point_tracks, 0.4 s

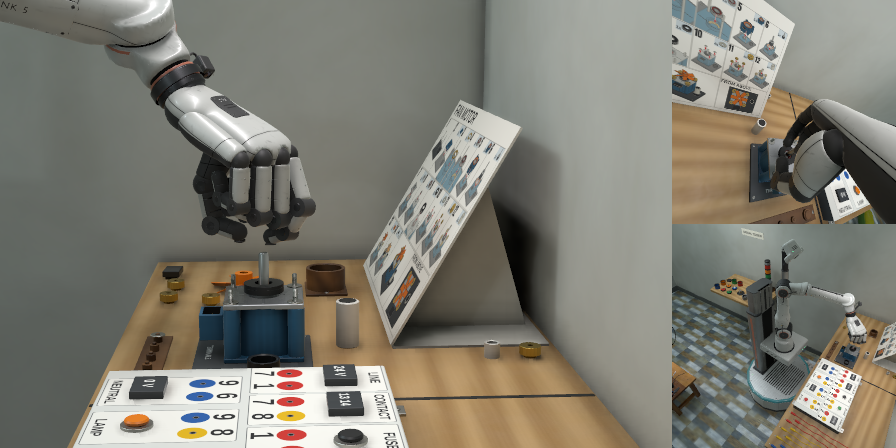R -97 26 1259, 2 98 20, 90 7 -43, 9, tips 24 45 154, 25 89 156, 9 61 104, -14 58 92, -31 56 81. Base. Camera 390, 0 -98 -19
0: (249.2, 143.4, 1.235)
1: (242.0, 243.9, 1.265)
2: (263.5, 245.9, 1.252)
3: (0.024, 0.045, 0.154)
4: (0.025, 0.089, 0.156)
5: (0.009, 0.061, 0.104)
6: (-0.014, 0.058, 0.092)
7: (-0.031, 0.056, 0.081)
base: (0.000, 0.000, 0.000)

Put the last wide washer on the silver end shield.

0: (203.8, 151.9, 1.244)
1: (198.6, 250.7, 1.278)
2: (214.9, 254.3, 1.258)
3: (0.024, 0.044, 0.154)
5: (0.008, 0.062, 0.105)
6: (-0.014, 0.058, 0.093)
7: (-0.030, 0.056, 0.083)
